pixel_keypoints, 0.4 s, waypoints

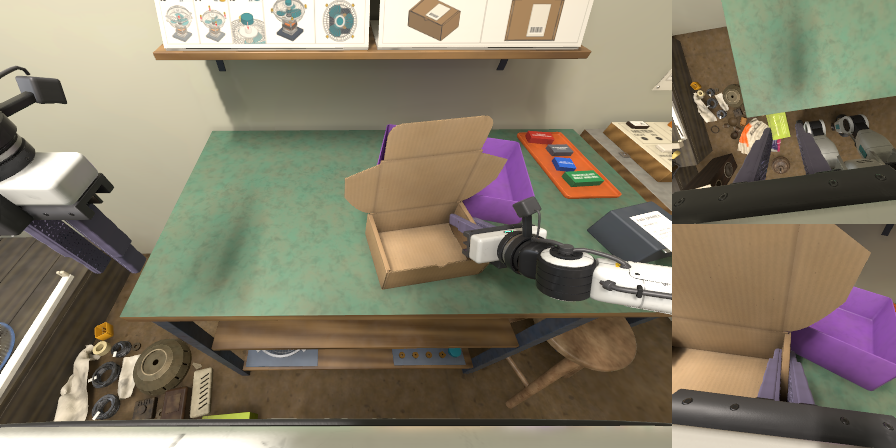R 286 -10 614, -14 -31 94, 99 -13 10, 9. L -302 52 362, 0 62 79, 100 -1 0, 39. Base. Head 0 52. Camera 516, 0 -62 -78

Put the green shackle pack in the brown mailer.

R657519500611494498630490502 L204466500 B500500500
